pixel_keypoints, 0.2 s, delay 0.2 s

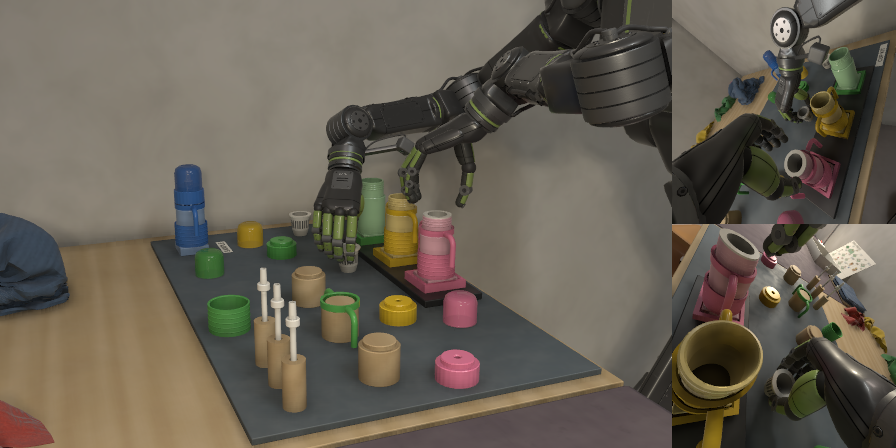R 21 46 1352, 0 96 28, -16 28 -95, 31, tips 15 20 125, 21 67 126, 4 65 126, -12 63 122, -28 66 109. L 159 -44 1234, -6 96 27, 95 14 -29, 55, tips 15 -11 124, 21 -81 125, 4 -82 125, -12 -82 122, -28 -84 109. Base. Camera 470, -1 -96 -28

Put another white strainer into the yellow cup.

R512428498512526492510535504t501514497i499492498m500496498r500496500l500495500 L606339491620457493579449490t500495500i500505500m500505500r500505500l500504500 B500500500
